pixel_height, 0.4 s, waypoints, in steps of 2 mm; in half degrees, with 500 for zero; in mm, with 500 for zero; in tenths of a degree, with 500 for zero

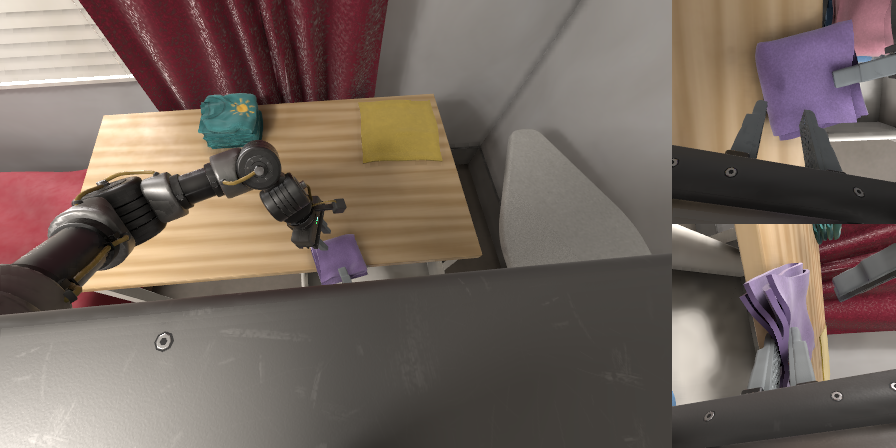R 19 751 190, -32 28 91, -10 -96 26, 10. L -29 692 266, 33 94 -4, -14 0 -99, 35. Base. Camera 1616, 0 91 40, 100 0 0

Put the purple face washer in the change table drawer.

R349293464465470482495 L275212475501485516500 B500500500
